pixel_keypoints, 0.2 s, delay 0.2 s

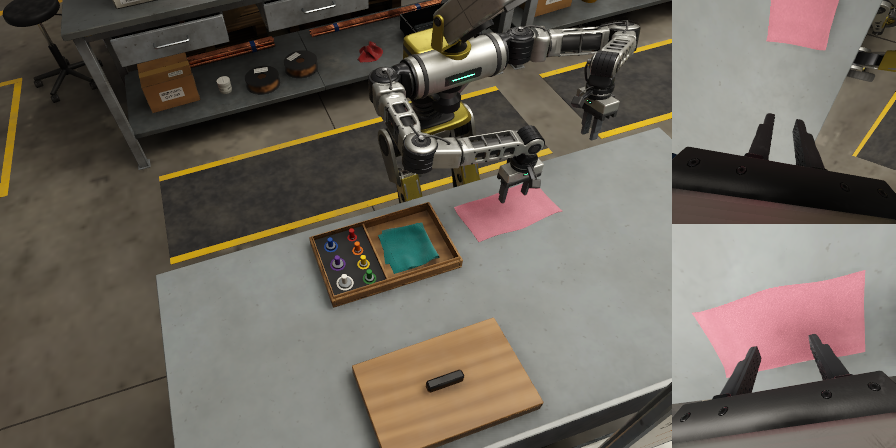R 514 -86 1500, 7 62 78, -93 32 -17, 64. L 723 -261 1477, 13 73 66, -32 -60 73, 26. Base. Camera 1238, -8 -62 -78

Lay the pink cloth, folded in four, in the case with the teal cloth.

R680426521684461519659474520 L759306500
